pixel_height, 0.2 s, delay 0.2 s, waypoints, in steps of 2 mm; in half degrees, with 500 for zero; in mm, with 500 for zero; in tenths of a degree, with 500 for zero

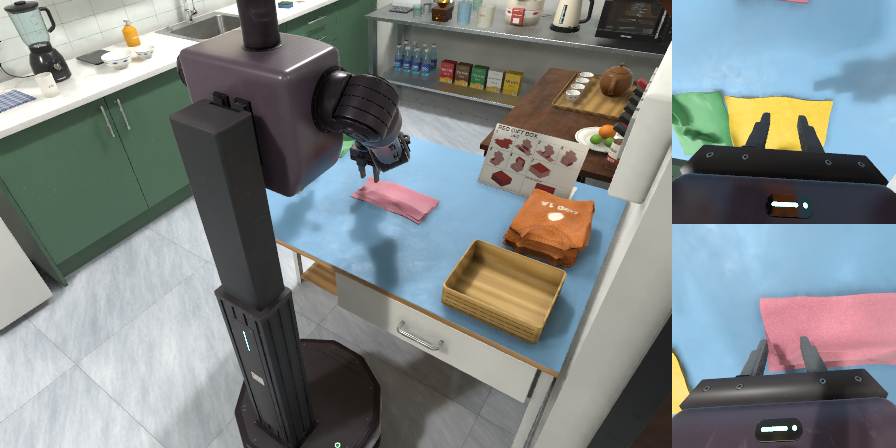R 65 879 1331, 9 99 11, 81 -1 -59, 46. L -142 807 1407, 8 99 11, -59 14 -80, 39. Base. Camera 1739, -4 63 77, 100 6 0

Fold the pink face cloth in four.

R370181418500500500500 L309150466499500500500 B500500500
